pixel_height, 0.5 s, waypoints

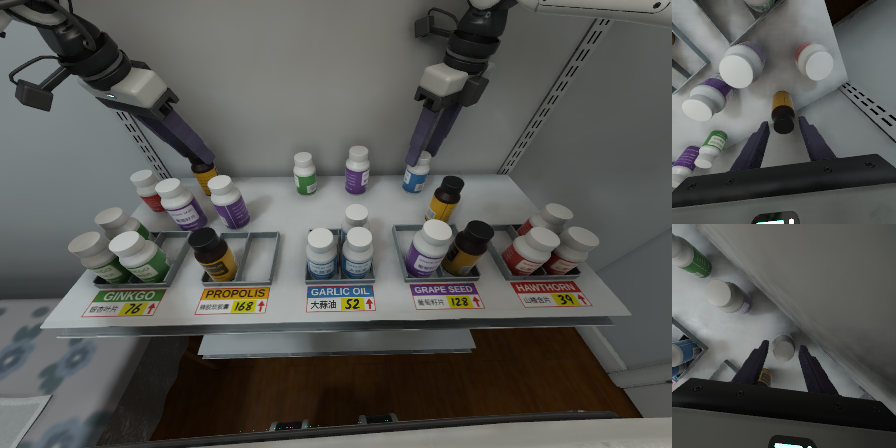R 186 258 434, -7 99 10, 80 0 59, 56. L -295 250 425, 15 93 32, -91 0 41, 55. Base. Head -3 48. Camera 351, 0 74 67, 100 0 0

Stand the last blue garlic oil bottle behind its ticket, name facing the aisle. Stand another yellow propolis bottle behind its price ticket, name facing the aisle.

R421155088500500500460 L195154096500500500460 B500500500 E500500
